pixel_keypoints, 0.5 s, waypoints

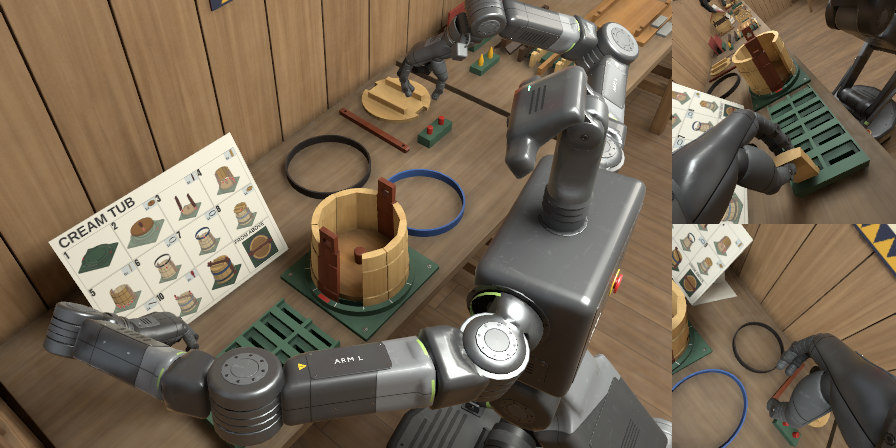R 184 -281 1376, 4 67 74, -92 -26 28, 40, tips 15 20 124, 24 74 126, 6 74 125, -10 40 66, -22 39 59. L -264 243 1117, 21 73 64, -67 59 -45, 9, tips 15 -35 124, 24 -59 125, 6 -60 124, -10 -40 63, -21 -39 56. Base. Camera 1146, -4 -67 -74

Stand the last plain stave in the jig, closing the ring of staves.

R589228500598306500572297500t500499500r500500500l501500500 L329604474349682476359672471t502486495i498509497m500507497r500499495l500499496 B500500500
